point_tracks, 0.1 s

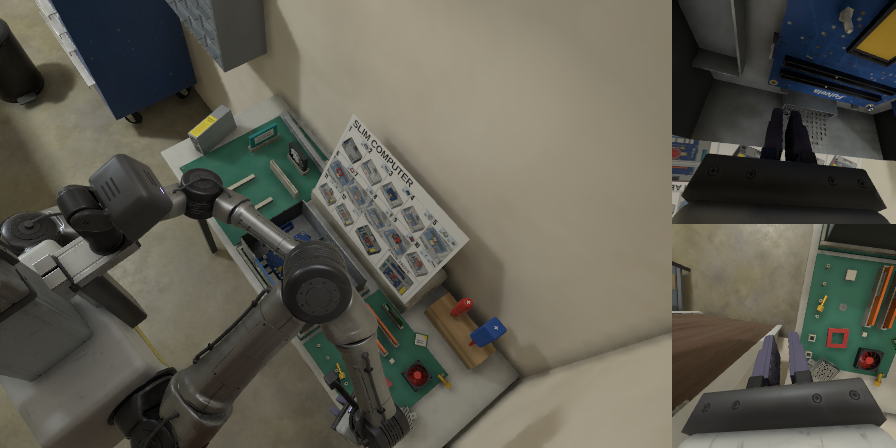R 13 395 981, -42 17 89, 57 -72 40, 14. L -13 105 1267, 30 6 95, -69 -68 26, 8. Base. Camera 1254, 8 -44 -90
0: (367.9, 420.0, 0.874)
1: (336.4, 415.1, 0.974)
2: (345.4, 400.9, 0.988)
10: (315.3, 262.2, 1.153)
11: (326.6, 257.6, 1.270)
12: (333.6, 264.7, 1.263)
base: (0.000, 0.000, 0.000)

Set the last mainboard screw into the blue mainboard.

0: (368.0, 420.0, 0.874)
1: (336.5, 415.1, 0.974)
2: (345.5, 400.9, 0.988)
10: (320.8, 268.7, 1.172)
11: (332.7, 263.1, 1.289)
12: (339.1, 269.4, 1.282)
